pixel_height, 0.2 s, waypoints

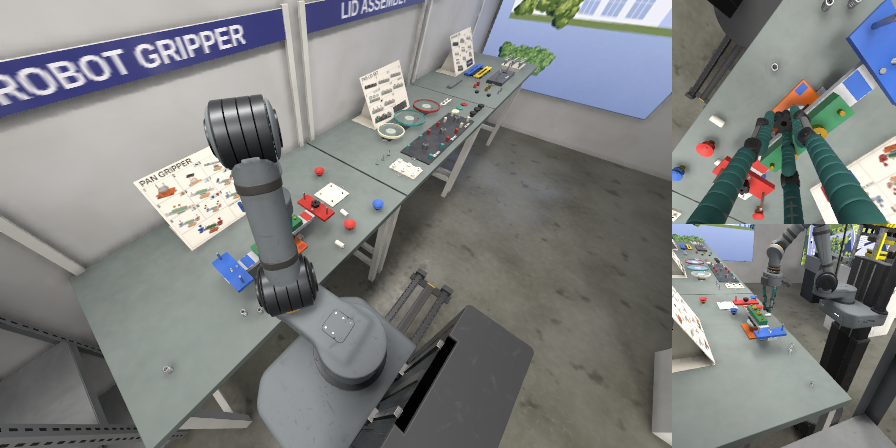R -171 649 473, 1 100 1, -71 1 -71, 28. Base. Camera 793, 0 77 64, 100 0 0

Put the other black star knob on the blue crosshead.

R259246163499391500490 B499500500
